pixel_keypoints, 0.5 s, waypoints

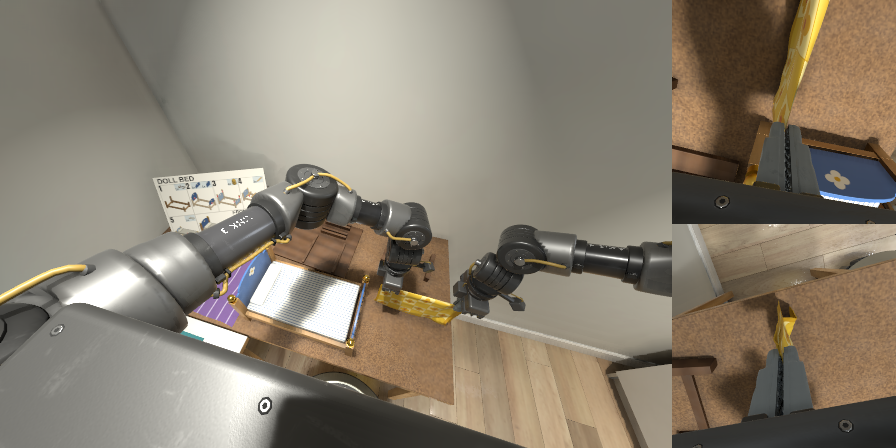R 362 243 663, 0 64 77, -30 73 -61, 2. L 164 195 704, 0 64 77, -30 73 -61, 2. Base. Camera 818, 0 -64 -77

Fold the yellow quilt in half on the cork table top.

R641565521622590514622596523 L562535517553569519553563511 B500500500
